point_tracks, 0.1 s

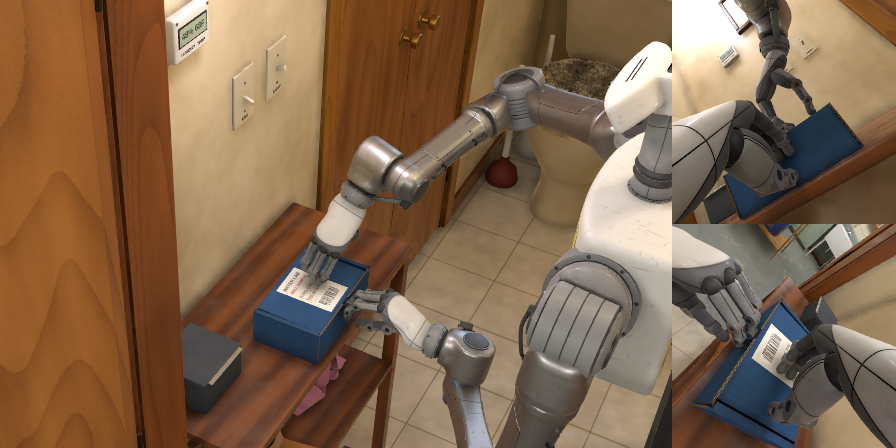R -14 79 2032, -23 59 78, -51 61 -61, 39, tips 14 23 134, 24 78 135, 6 79 136, -12 79 132. L 43 172 2011, -79 15 60, 43 82 37, 19, tips 16 -33 135, 24 -68 135, 7 -68 135, -11 -68 131. Base. Camera 1426, 5 -78 -62
0: (342.5, 227.9, 1.938)
1: (335.3, 254.8, 2.050)
2: (319.4, 274.3, 2.013)
3: (0.014, 0.023, 0.134)
4: (0.024, 0.078, 0.135)
5: (0.006, 0.079, 0.136)
6: (-0.012, 0.079, 0.132)
10: (410.3, 307.6, 1.939)
11: (361.9, 322.0, 2.018)
12: (353.3, 305.9, 2.004)
13: (0.016, -0.033, 0.135)
14: (0.024, -0.068, 0.135)
15: (0.007, -0.068, 0.135)
16: (-0.011, -0.068, 0.131)
base: (0.000, 0.000, 0.000)

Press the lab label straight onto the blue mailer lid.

0: (358.5, 235.3, 1.930)
1: (351.0, 261.5, 2.042)
2: (335.1, 281.8, 2.005)
4: (0.025, 0.081, 0.136)
10: (410.2, 307.6, 1.939)
11: (361.8, 322.0, 2.018)
12: (353.2, 305.9, 2.004)
16: (-0.011, -0.068, 0.132)
